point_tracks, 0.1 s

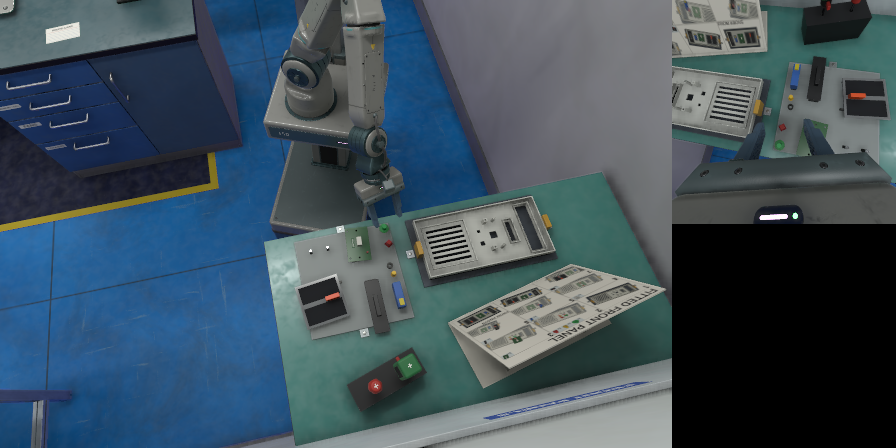R 131 -18 1077, 27 76 59, -90 42 -14, 55. Base. Camera 1176, -3 -37 -93
0: (376.2, 177.2, 1.006)
1: (398.7, 209.8, 1.082)
2: (373.1, 222.0, 1.072)
base: (0.000, 0.000, 0.000)

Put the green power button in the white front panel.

0: (376.3, 177.6, 1.043)
1: (394.4, 210.7, 1.118)
2: (378.0, 218.9, 1.110)
